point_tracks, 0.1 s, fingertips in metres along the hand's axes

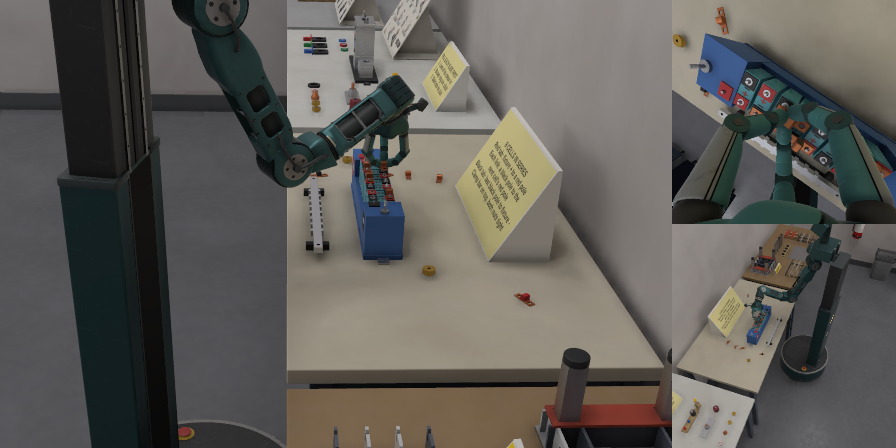R 108 -147 1941, -3 70 72, 2 72 -70, 6, tips 0 -4 150, 12 7 151, -13 8 151. Base. Camera 856, 3 -90 -44
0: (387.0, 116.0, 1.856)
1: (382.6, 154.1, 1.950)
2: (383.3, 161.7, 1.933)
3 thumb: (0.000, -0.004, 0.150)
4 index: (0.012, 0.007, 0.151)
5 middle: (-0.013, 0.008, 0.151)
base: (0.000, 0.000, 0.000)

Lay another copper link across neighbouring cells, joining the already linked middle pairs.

0: (387.2, 117.8, 1.859)
1: (383.2, 156.6, 1.951)
2: (383.6, 162.5, 1.937)
3 thumb: (0.000, -0.001, 0.148)
4 index: (0.000, 0.002, 0.145)
5 middle: (0.000, 0.003, 0.145)
